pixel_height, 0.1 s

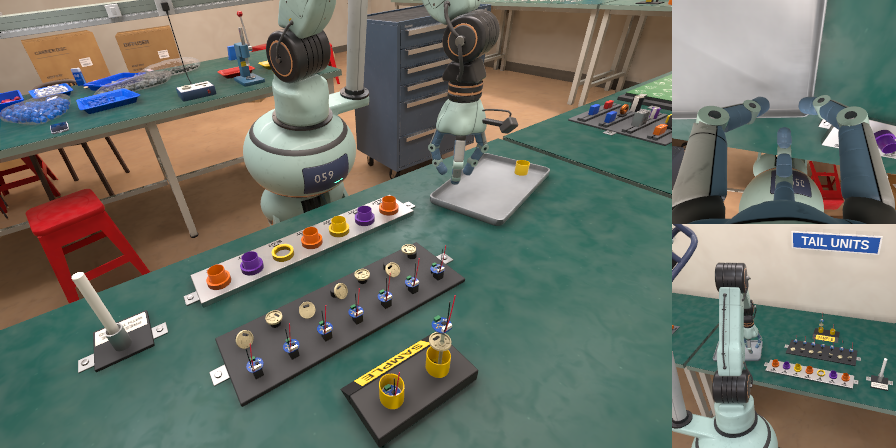R 214 371 688, -1 100 -1, -96 -1 -27, 38, tips 0 -27 147, 23 14 147, -23 14 147. Base. Camera 439, -5 57 82, 100 9 0

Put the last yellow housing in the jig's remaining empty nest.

R480162069501500499499t500500500i500500500m500500500 B500500500
